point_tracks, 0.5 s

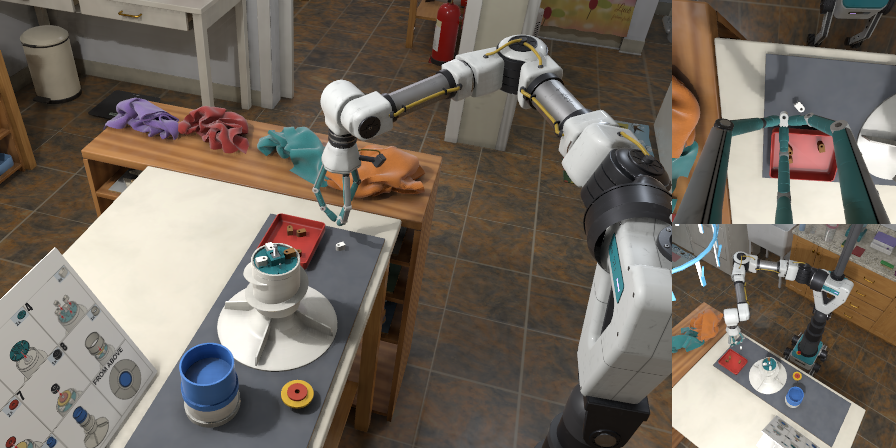R 5 -14 1449, -4 77 63, -67 45 -59, 8, tips 0 -12 199, 10 7 199, -7 4 198. Base. Camera 979, 4 -77 -63
0: (339.7, 173.4, 1.373)
1: (341.5, 214.1, 1.457)
2: (333.2, 219.6, 1.441)
3: (0.000, -0.012, 0.199)
4: (0.010, 0.007, 0.199)
5: (-0.007, 0.004, 0.198)
base: (0.000, 0.000, 0.000)

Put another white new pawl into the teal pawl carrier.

0: (321.4, 154.1, 1.239)
1: (319.0, 200.2, 1.322)
2: (321.6, 205.9, 1.308)
3: (0.000, 0.000, 0.194)
4: (-0.003, -0.006, 0.192)
5: (0.005, -0.002, 0.194)
